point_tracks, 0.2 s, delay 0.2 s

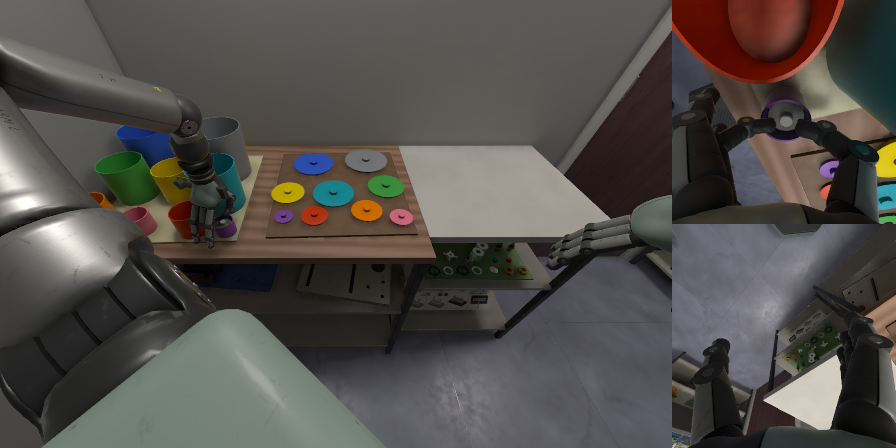R 416 81 381, 0 71 71, -76 -46 45, 126, tips 0 -75 145, 23 74 147, 0 74 147, -23 74 147. L -322 -5 728, 0 72 69, 34 -65 68, 20, tips 0 21 128, 23 -78 145, 0 -16 130, -23 -78 145. Base. Head 40 45. Camera 563, 0 -70 -71
0: (696.5, 219.8, 0.296)
1: (684.0, 307.5, 0.348)
2: (558.7, 252.5, 0.414)
3: (0.000, -0.075, 0.145)
4: (0.023, 0.074, 0.147)
5: (0.000, 0.074, 0.147)
6: (-0.023, 0.074, 0.147)
10: (206.6, 186.4, 0.645)
11: (225.6, 216.7, 0.741)
12: (216.7, 225.8, 0.715)
13: (0.000, 0.021, 0.128)
14: (0.023, -0.078, 0.145)
15: (0.000, -0.016, 0.130)
16: (-0.023, -0.078, 0.145)
base: (0.000, 0.000, 0.000)
head: (0.699, 0.787)

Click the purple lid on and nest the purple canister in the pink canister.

0: (696.3, 219.8, 0.296)
1: (683.8, 307.5, 0.348)
2: (558.6, 252.5, 0.415)
10: (207.0, 184.8, 0.643)
11: (226.2, 215.2, 0.740)
12: (217.0, 224.6, 0.712)
13: (0.000, 0.022, 0.128)
head: (0.697, 0.787)
